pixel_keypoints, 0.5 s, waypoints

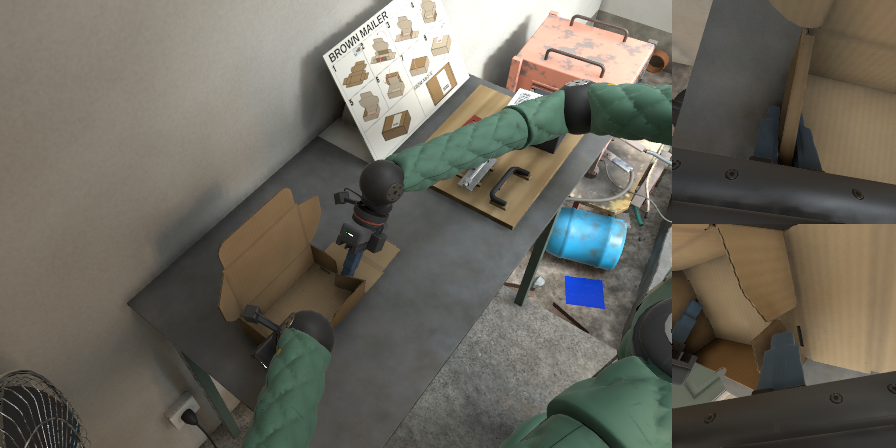R 23 102 1189, -31 87 39, 54 -17 82, 0. L -133 234 1122, -42 24 88, 63 -61 47, 11. Camera 1041, -6 -61 -79

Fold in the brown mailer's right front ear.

R528518482505597480511591485 L456681513435678508426692510
